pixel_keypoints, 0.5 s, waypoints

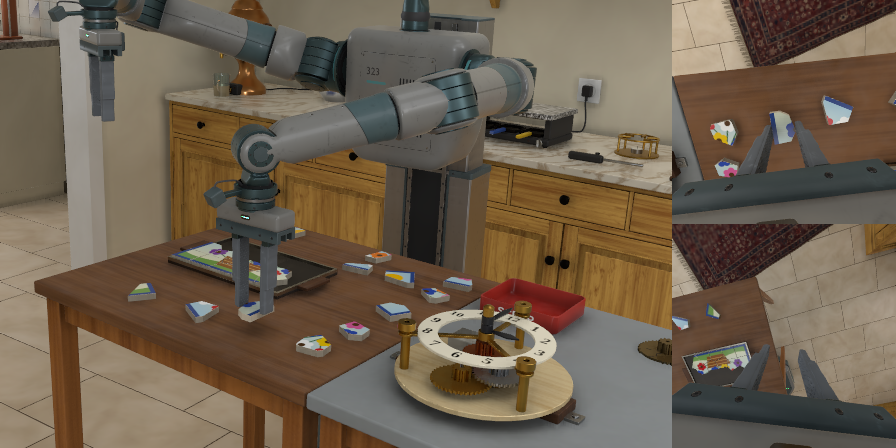R -466 -223 1780, -4 96 29, -51 -27 82, 53. L -136 129 1476, -4 96 29, -82 -20 54, 42. Base. Camera 607, 4 -96 -29

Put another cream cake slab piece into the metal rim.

R266242500 L455471601442559598465569601 B500500500
